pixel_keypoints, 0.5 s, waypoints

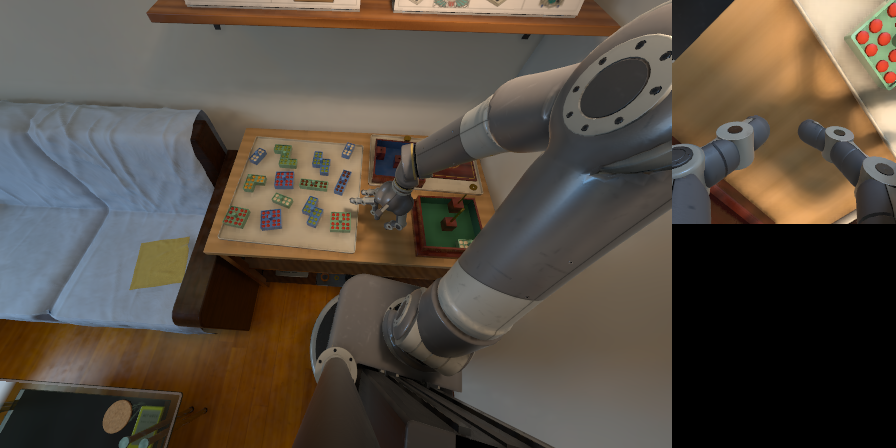R 164 -14 783, -12 50 86, -68 -67 29, 23, tips 0 -24 176, 30 122 159, 0 22 178, -30 122 160. Base. Camera 788, 0 -45 -89

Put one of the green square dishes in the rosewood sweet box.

R510455535506489535503477534t500500500i500502498m500500500r500504496 B500500500
